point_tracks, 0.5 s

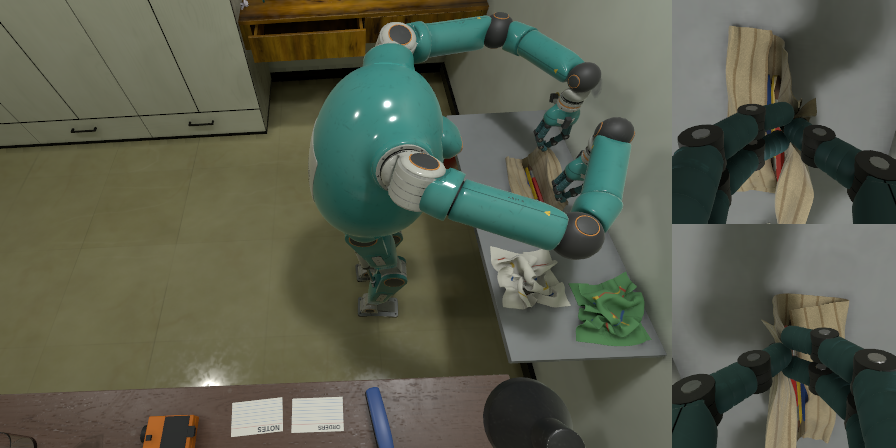R 635 -79 1051, 4 53 85, -100 -1 5, 0, tips 0 -4 142, 12 6 145, -12 5 145. L 636 -242 1152, 5 54 84, 100 0 -5, 0, tips 0 9 145, 12 -2 145, -12 -3 147. Base. Camera 1840, -5 -53 -85
0: (586.6, 165.9, 0.949)
1: (567.7, 194.4, 1.050)
2: (560.3, 194.4, 1.051)
3: (0.000, -0.004, 0.142)
4: (0.012, 0.006, 0.145)
5: (-0.012, 0.005, 0.145)
10: (562.3, 112.3, 1.051)
11: (547.6, 143.3, 1.151)
12: (540.9, 143.4, 1.152)
13: (0.000, 0.009, 0.145)
14: (0.012, -0.002, 0.145)
15: (-0.012, -0.003, 0.147)
base: (0.000, 0.000, 0.000)

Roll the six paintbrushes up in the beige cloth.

0: (591.5, 169.0, 0.958)
1: (572.3, 196.9, 1.059)
2: (564.9, 196.9, 1.060)
3: (0.000, 0.009, 0.135)
4: (0.012, -0.007, 0.139)
5: (-0.012, -0.006, 0.139)
10: (566.9, 115.6, 1.060)
11: (552.0, 146.1, 1.160)
12: (545.2, 146.2, 1.161)
13: (0.000, -0.010, 0.135)
14: (0.012, 0.012, 0.139)
15: (-0.012, 0.014, 0.138)
